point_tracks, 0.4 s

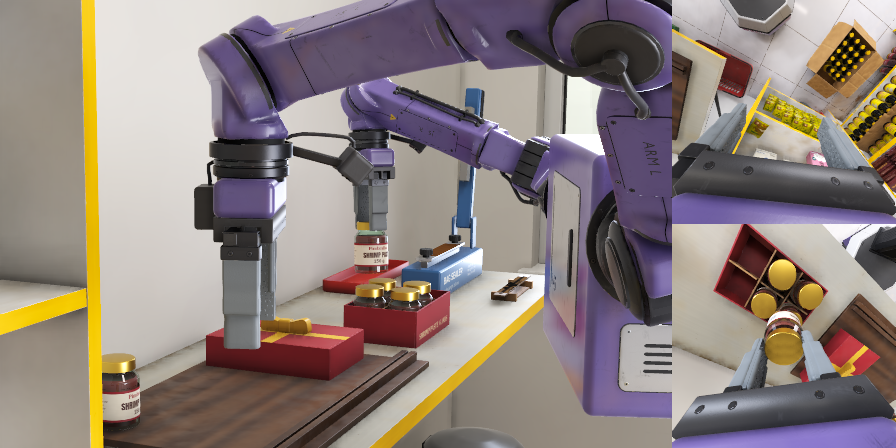R 58 -2 1872, 2 100 5, 39 4 -92, 46. L -72 81 955, -1 99 14, -7 14 -99, 94. Base. Camera 1290, 1 -99 -14
0: (368.5, 150.0, 1.866)
1: (361.7, 221.2, 1.902)
2: (378.3, 222.6, 1.841)
10: (250.3, 178.0, 0.938)
11: (240.2, 334.0, 0.899)
12: (259.1, 304.1, 1.011)
base: (0.000, 0.000, 0.000)

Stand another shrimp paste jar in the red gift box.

0: (389.8, 149.6, 1.958)
1: (384.6, 217.6, 1.990)
2: (398.5, 218.7, 1.938)
10: (250.4, 178.1, 0.938)
11: (240.3, 334.2, 0.898)
12: (259.2, 304.2, 1.011)
